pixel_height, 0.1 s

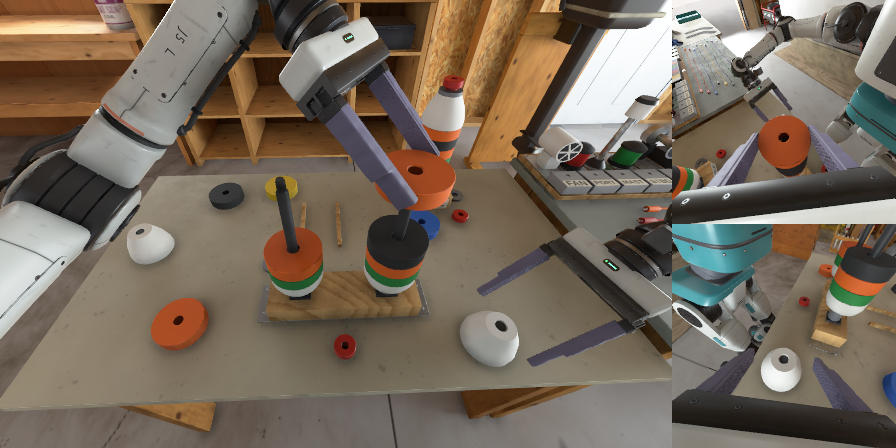R 281 416 179, -69 70 -19, -27 0 96, 107. L 93 182 257, 63 70 -33, -47 1 -88, 88. Base. Head 0 46. Camera 489, 0 72 69, 100 0 0

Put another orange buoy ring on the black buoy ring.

R502326055500500500500 L410187283500500500488 B500500500
